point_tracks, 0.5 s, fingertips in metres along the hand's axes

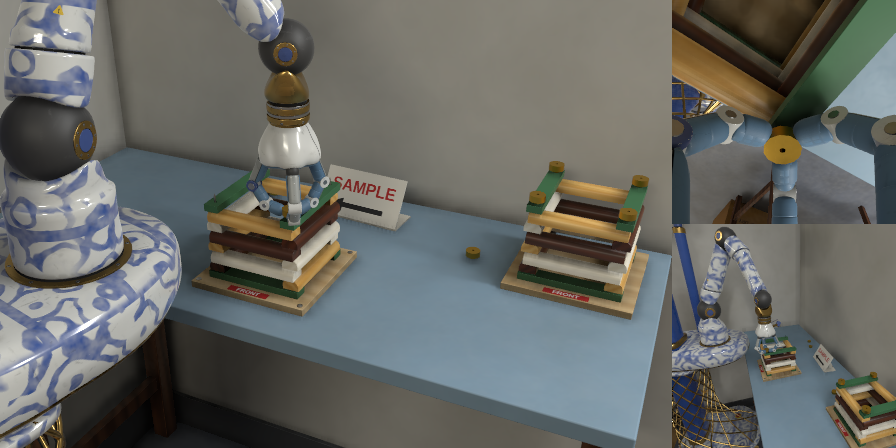R -66 -10 1149, 0 89 46, 93 17 -32, 19, tips 0 -18 131, 14 8 132, -15 9 131. Base. Camera 1463, 0 -89 -46
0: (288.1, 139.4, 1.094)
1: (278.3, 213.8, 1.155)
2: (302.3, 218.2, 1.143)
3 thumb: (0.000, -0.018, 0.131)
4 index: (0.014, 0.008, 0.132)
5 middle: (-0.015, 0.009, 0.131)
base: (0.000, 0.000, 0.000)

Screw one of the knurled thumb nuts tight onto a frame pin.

0: (286.9, 140.7, 1.093)
1: (289.6, 213.5, 1.159)
2: (288.8, 220.9, 1.138)
3 thumb: (0.000, -0.015, 0.130)
4 index: (0.005, 0.004, 0.126)
5 middle: (-0.008, 0.004, 0.127)
